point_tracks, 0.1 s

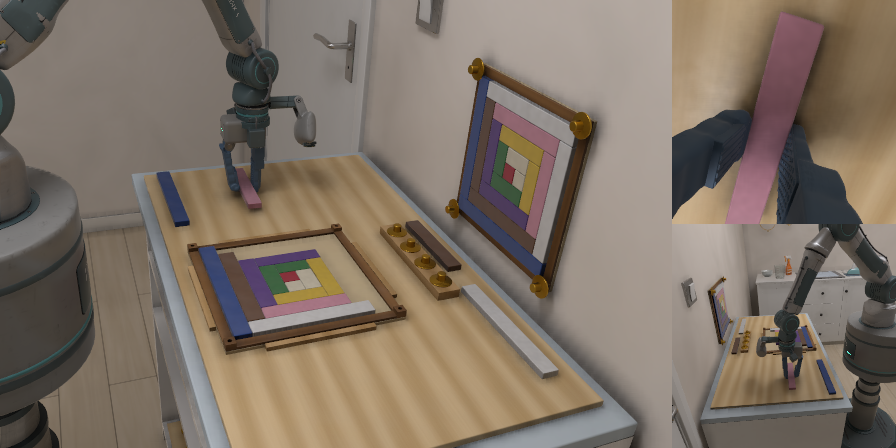R -173 -82 1387, -6 87 49, 94 -11 32, 26. Base. Camera 1446, 6 -87 -49
0: (251.1, 128.6, 1.329)
1: (239.8, 184.3, 1.380)
2: (261.8, 182.3, 1.395)
base: (0.000, 0.000, 0.000)

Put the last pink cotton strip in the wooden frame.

0: (255.2, 118.8, 1.306)
1: (244.3, 175.6, 1.358)
2: (264.3, 174.0, 1.371)
